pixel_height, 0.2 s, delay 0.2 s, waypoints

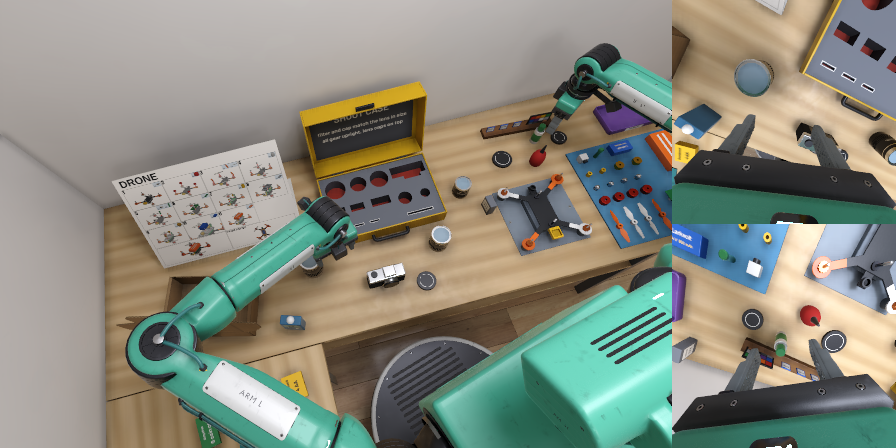R 550 963 721, -1 100 0, -68 -1 -74, 67. L -75 945 339, 0 100 1, 87 0 49, 77. Base. Camera 1097, -7 91 40, 100 8 0

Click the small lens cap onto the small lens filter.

R565125062501449499500 L334252153501500500500 B500500500
